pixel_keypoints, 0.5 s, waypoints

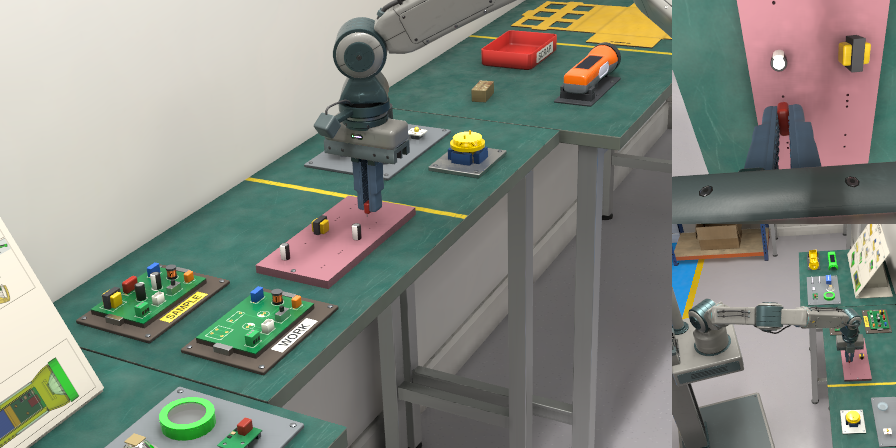R 48 -33 1586, 7 90 43, -86 -17 49, 8. Camera 700, -7 -90 -42

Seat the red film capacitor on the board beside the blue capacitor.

R440404404455533408442530406
